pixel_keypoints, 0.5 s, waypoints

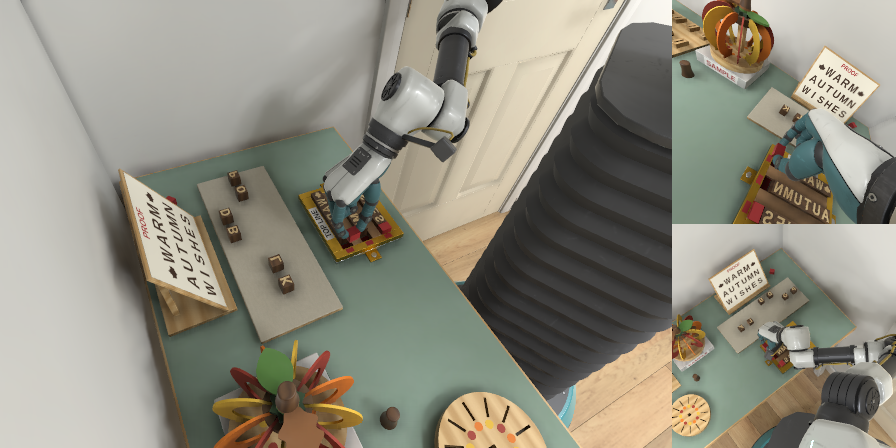R 29 7 668, 2 74 67, -86 36 -37, 6, tips 15 33 124, 15 63 125, 7 45 63, -10 42 57, -22 41 51. Base. Camera 597, 8 -63 -78

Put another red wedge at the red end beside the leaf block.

R512420536515503529506508533t501511497i501490497m500501499r500500500l500501499 B500500500
